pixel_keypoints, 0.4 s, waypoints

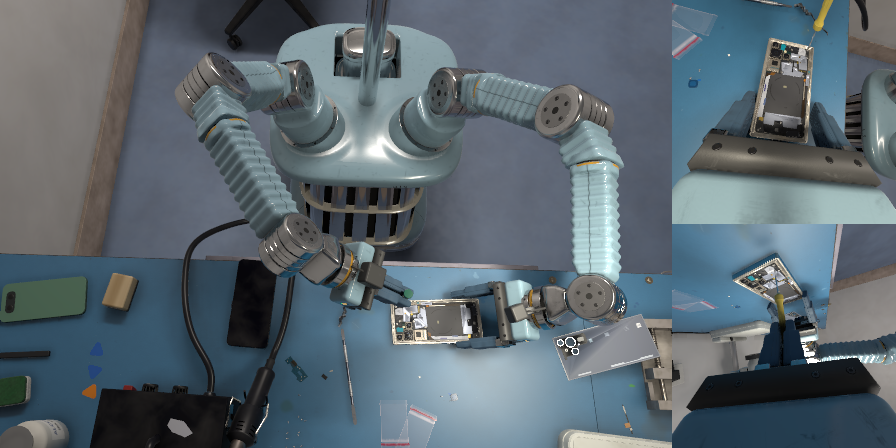R 108 119 838, 77 40 49, 27 -91 32, 8. L 226 169 906, -75 24 61, -3 -94 34, 77. Camera 930, 1 -34 -94

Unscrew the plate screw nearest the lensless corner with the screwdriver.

R531516524559609504569598499 L691626500622604498628678502
